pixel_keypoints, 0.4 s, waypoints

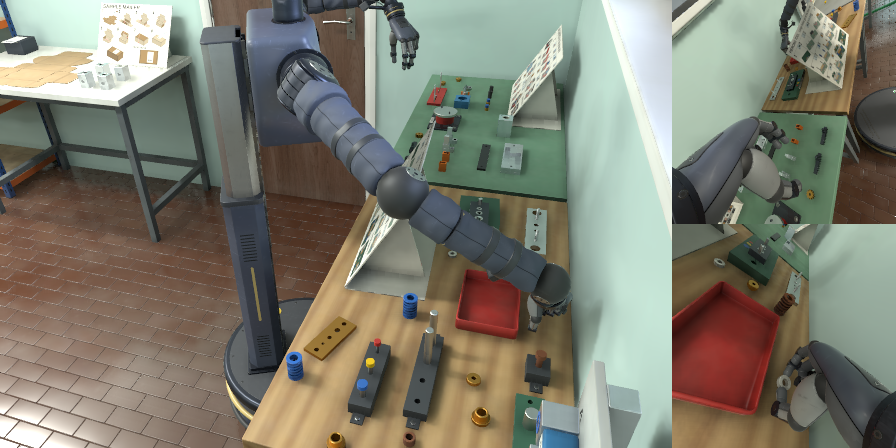R 429 211 1178, 4 82 56, 48 -51 71, 8, tips 18 30 107, 18 63 108, 6 44 67, -10 42 59, -22 40 54. L 210 -526 1784, 4 83 56, -45 -49 75, 57, tips 15 -11 124, 24 -82 125, 6 -83 126, -10 -40 66, -21 -40 59. Base. Camera 1672, -4 -83 -56

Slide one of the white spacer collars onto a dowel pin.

R708561492697632495698621491t500501499i501497498m500500500r500500500l500500500 L564201500556252502570264498t500500500i500500500m500500500r500500500l500500500 B500500500
